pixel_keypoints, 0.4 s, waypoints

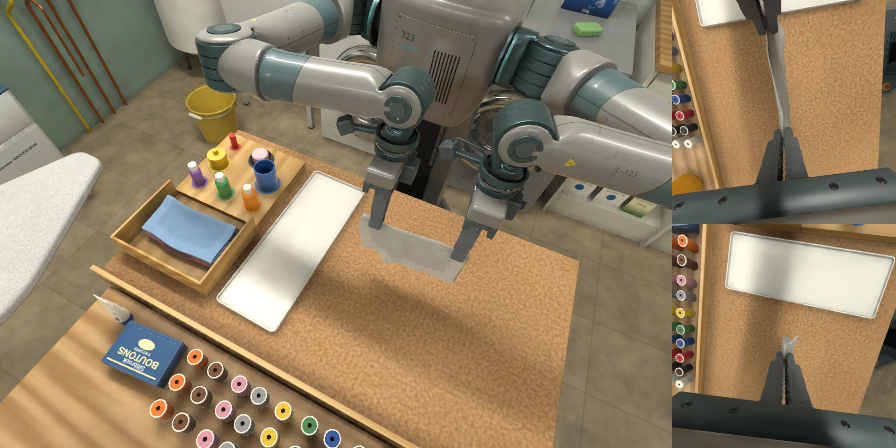R 80 -8 714, -8 67 74, 41 -66 63, 5. L 229 52 677, -7 66 74, 41 -66 63, 5. Base. Camera 1585, 2 -57 -82

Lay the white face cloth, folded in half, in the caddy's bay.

R452398524445482506453469514 L538447525528515514522529506 B500500500
